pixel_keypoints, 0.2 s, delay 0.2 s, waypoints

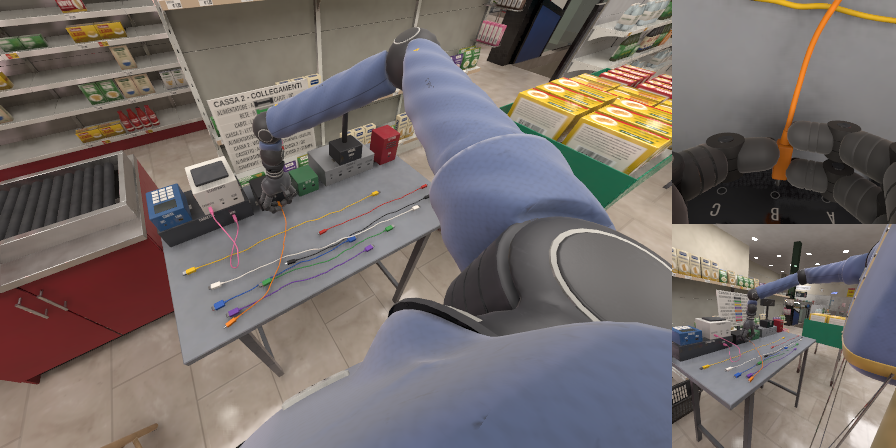R -231 -73 1027, -8 60 80, -82 42 -39, 4, tips 0 -15 158, 15 12 159, -15 13 160. Base. Head -36 50. Camera 780, 0 -64 -77

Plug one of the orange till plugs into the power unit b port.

R438438508443469505441470510t500512492i500490495m500489494 B500501500
